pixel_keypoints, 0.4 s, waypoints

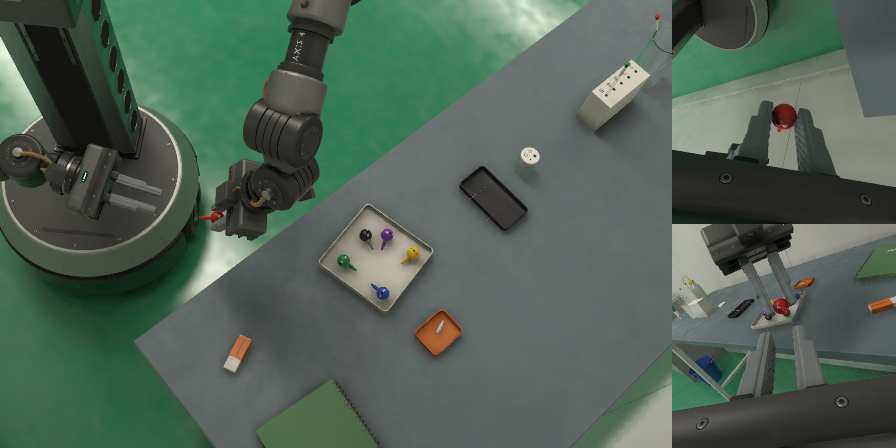R -295 -38 1210, 95 30 6, -28 94 -21, 18. L -188 -12 1212, -57 26 78, -1 95 -32, 22. Camera 1246, 7 -41 -91

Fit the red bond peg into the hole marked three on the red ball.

R245432501322450503313481498 L389449494349483496354467491
